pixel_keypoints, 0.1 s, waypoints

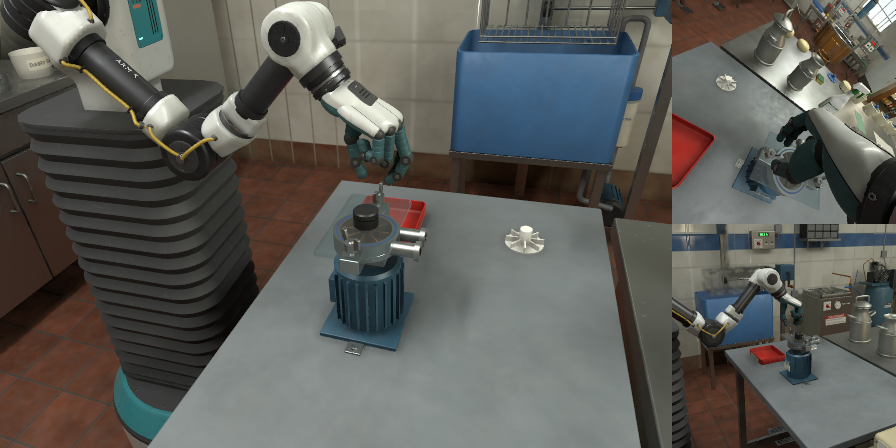R 60 -77 732, 6 85 53, 93 14 -33, 28, tips 15 25 124, 24 68 126, 6 68 126, -10 40 66, -21 39 59. Base. Camera 552, -6 -84 -53

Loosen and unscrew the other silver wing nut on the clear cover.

R538326521523439518557444517t500500499i501500500m500500500r501500500l500500500 B500500501
